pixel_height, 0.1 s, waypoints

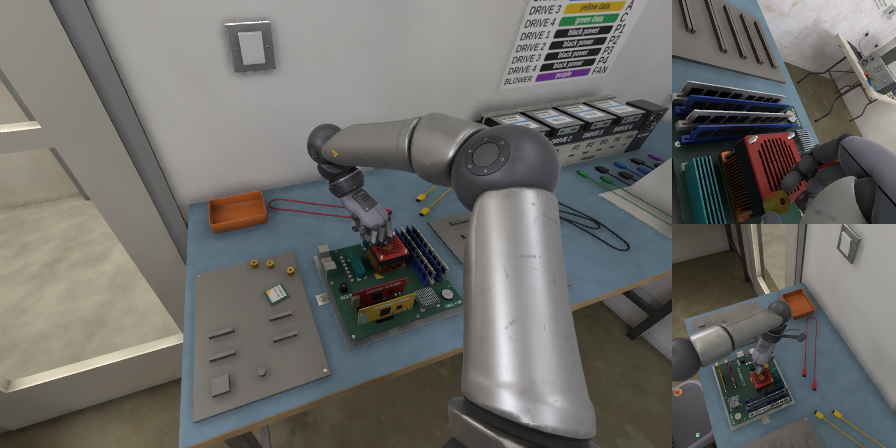R 68 419 416, 0 100 0, 76 0 -65, 11, tips 14 23 91, 14 56 92, 5 37 62, -9 34 55. Base. Head -30 42. Camera 477, 0 67 74, 100 0 0

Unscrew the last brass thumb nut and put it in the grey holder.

R369239059500620500501t500500500i500501499m500500499r500500499 B501501500 E499500
